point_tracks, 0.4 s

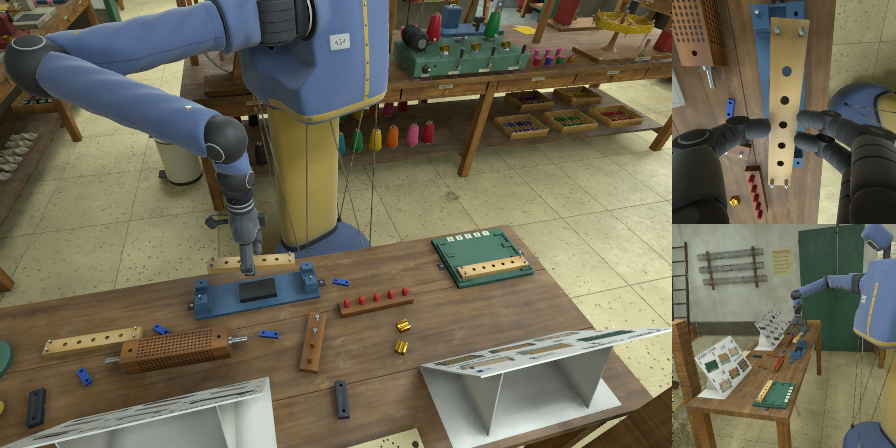R -217 94 969, -2 74 67, -12 -67 73, 28, tips 0 -27 159, 15 23 160, -15 23 161. Base. Camera 880, 2 -73 -68
0: (244.1, 225.2, 0.888)
1: (250.4, 266.3, 0.951)
2: (251.2, 252.6, 0.986)
3: (0.000, -0.027, 0.159)
4: (0.015, 0.023, 0.160)
5: (-0.015, 0.023, 0.161)
base: (0.000, 0.000, 0.000)

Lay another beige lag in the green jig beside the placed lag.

0: (289.4, 219.7, 0.905)
1: (292.7, 258.2, 0.974)
2: (291.9, 248.9, 0.998)
3: (0.000, -0.022, 0.157)
4: (0.015, 0.019, 0.158)
5: (-0.015, 0.019, 0.159)
